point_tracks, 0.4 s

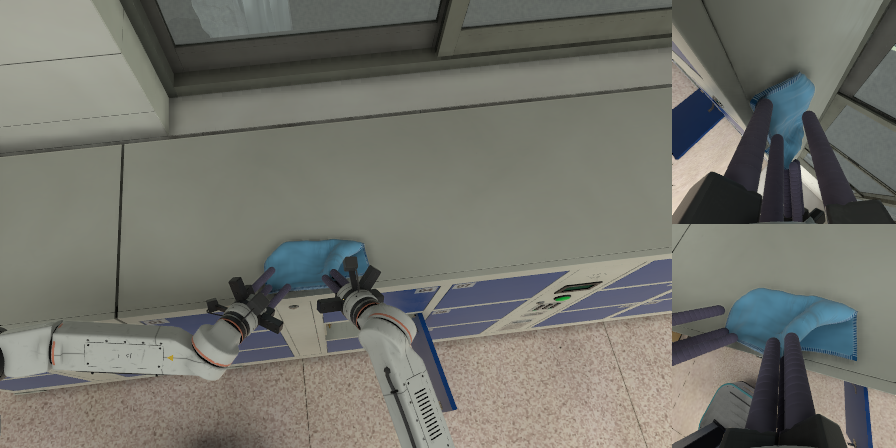R -10 118 1124, -42 -32 85, 52 -85 -6, 9. L -136 131 1154, 40 -44 81, -28 -90 -35, 43. Camera 2153, 0 -37 -93
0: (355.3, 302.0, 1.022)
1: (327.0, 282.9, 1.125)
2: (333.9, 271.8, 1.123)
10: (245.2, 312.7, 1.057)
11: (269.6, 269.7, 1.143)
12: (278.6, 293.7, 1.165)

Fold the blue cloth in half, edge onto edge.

0: (351.9, 302.9, 1.026)
1: (325.0, 282.6, 1.129)
2: (330.8, 273.4, 1.127)
10: (245.7, 313.1, 1.059)
11: (269.9, 270.2, 1.145)
12: (278.8, 294.6, 1.167)
